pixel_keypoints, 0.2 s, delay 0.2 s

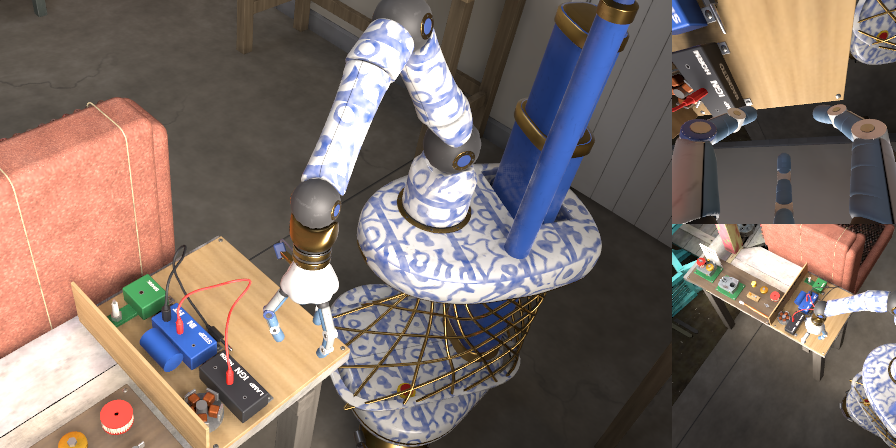R -50 182 1187, -8 85 53, 99 2 12, 73, tips 0 -43 147, 39 23 146, -39 23 147. Camera 1787, 11 -71 -70

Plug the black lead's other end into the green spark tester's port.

R456520563430611557483622525t500498500i500500500m500500500
